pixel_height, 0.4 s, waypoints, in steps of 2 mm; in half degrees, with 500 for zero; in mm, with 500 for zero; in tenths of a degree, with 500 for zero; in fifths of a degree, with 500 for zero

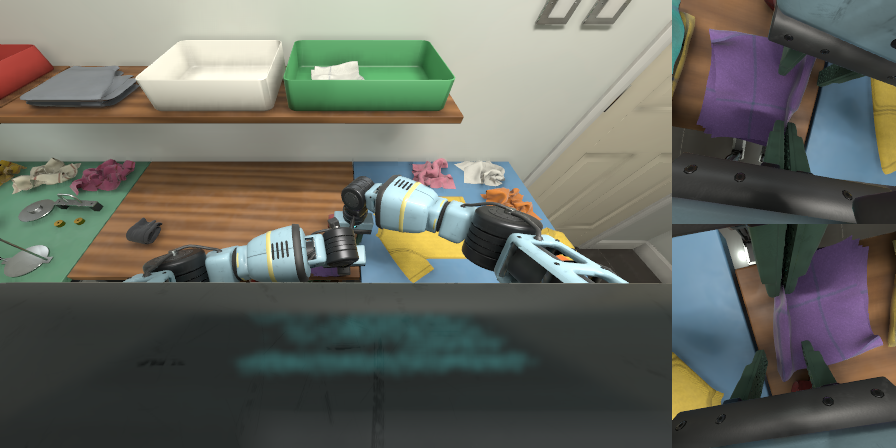R 41 629 375, -9 99 -12, -100 -9 0, 45. L 28 613 296, 9 95 29, 100 -10 1, 3. Base. Head 0 54. Camera 1432, 0 81 58, 100 0 0

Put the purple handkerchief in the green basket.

R348243398500500500500 L344262410500500500497 B500500500 E500500
